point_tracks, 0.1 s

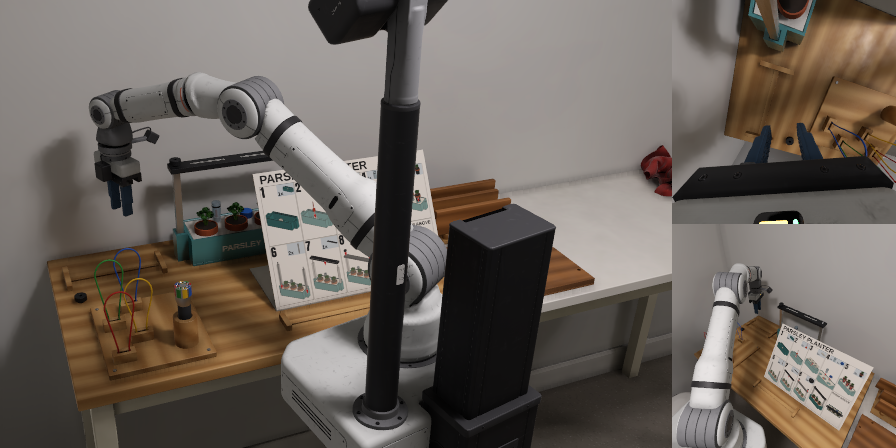R -470 -38 1767, -3 88 47, 71 35 -61, 36. Base. Camera 984, 3 -89 -46
0: (115.2, 155.1, 1.711)
1: (113.7, 201.4, 1.784)
2: (127.8, 209.9, 1.750)
base: (0.000, 0.000, 0.000)

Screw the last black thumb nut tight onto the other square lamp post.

0: (96.6, 178.4, 1.695)
1: (92.1, 225.9, 1.761)
2: (112.9, 231.6, 1.741)
base: (0.000, 0.000, -0.001)
